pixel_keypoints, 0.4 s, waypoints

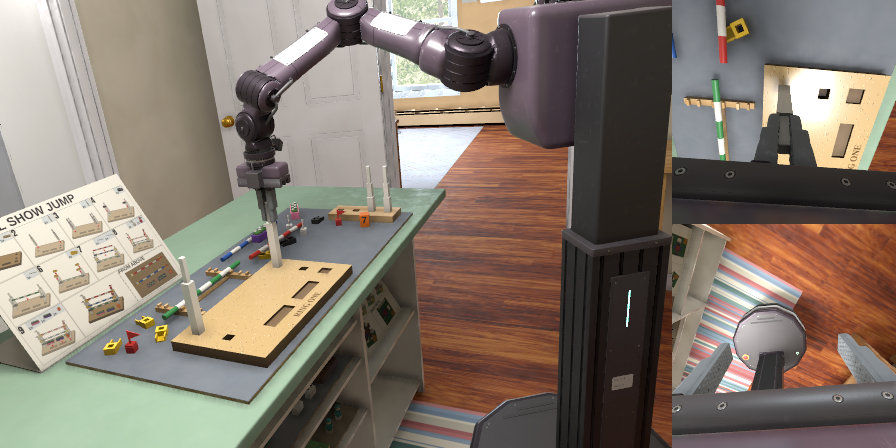R 582 -344 1557, 11 93 34, 98 -16 10, 110. L -152 -20 1274, 11 93 34, 90 5 -43, 9. Base. Camera 1379, -11 -93 -34

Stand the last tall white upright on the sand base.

R707248500684319500728310500 L425412501441489499426488503 B500500500
